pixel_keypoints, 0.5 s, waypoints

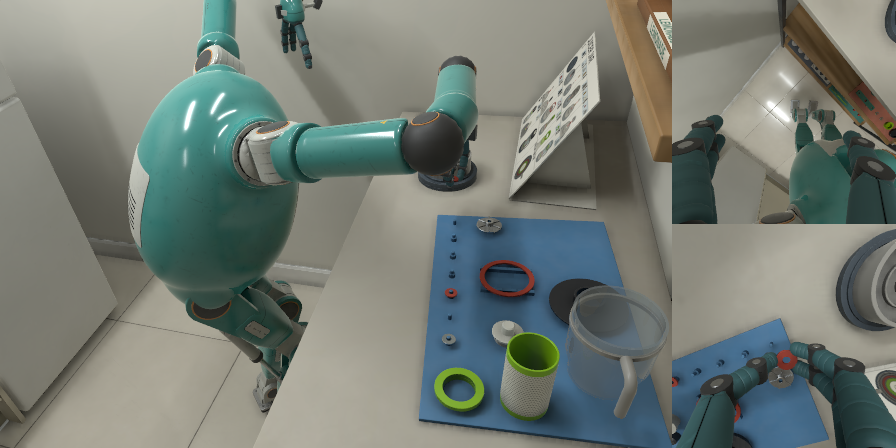R 257 -103 1181, 9 80 60, 50 -55 66, 13, tips 0 -15 145, 12 14 146, -12 16 147. L -100 -451 1424, 9 79 60, 40 52 -75, 126, tips 0 75 145, 12 -74 147, -12 -74 147. Base. Camera 767, -9 -79 -60

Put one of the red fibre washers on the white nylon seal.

R613271588610346587612341579t500510496i500493498m500493497 L455177500 B500500500
